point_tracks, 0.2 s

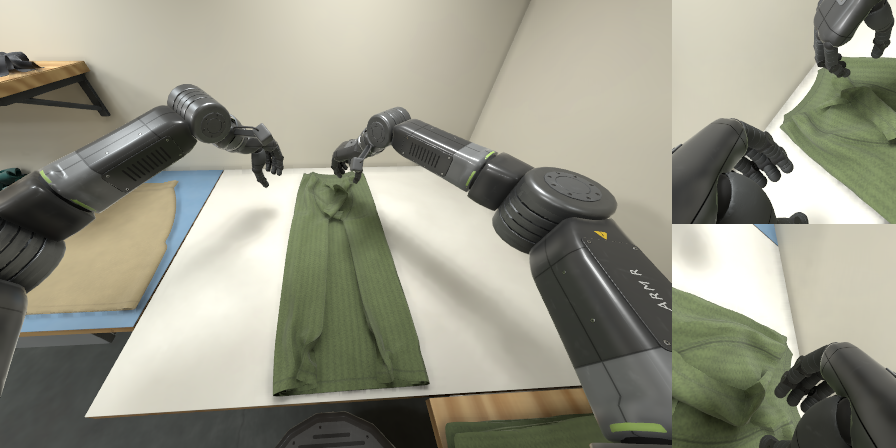R 36 -142 670, 10 49 87, -83 -45 34, 36, tips 15 21 124, 21 72 125, 4 73 125, -12 73 122, -27 75 110. L -166 -122 573, 2 65 76, -37 71 -60, 38, tips 15 -20 124, 21 -73 126, 4 -73 125, -12 -74 121, -27 -76 109. Base. Head -3 35. Camera 471, 1 -71 -70
0: (344.4, 143.5, 0.565)
1: (355.0, 179.0, 0.660)
2: (339.1, 171.9, 0.679)
3: (0.015, 0.021, 0.124)
4: (0.021, 0.072, 0.125)
5: (0.004, 0.073, 0.125)
6: (-0.012, 0.073, 0.122)
7: (-0.027, 0.075, 0.110)
10: (257.1, 130.1, 0.482)
11: (263.9, 182.2, 0.556)
12: (276.2, 169.0, 0.591)
13: (0.015, -0.020, 0.124)
14: (0.021, -0.073, 0.126)
15: (0.004, -0.073, 0.125)
16: (-0.012, -0.074, 0.121)
17: (-0.027, -0.076, 0.109)
base: (0.000, 0.000, 0.000)
head: (-0.052, 0.618)

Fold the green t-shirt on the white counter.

0: (336.3, 151.7, 0.584)
1: (348.1, 182.8, 0.683)
2: (332.1, 176.5, 0.700)
4: (0.021, 0.073, 0.125)
head: (-0.051, 0.620)
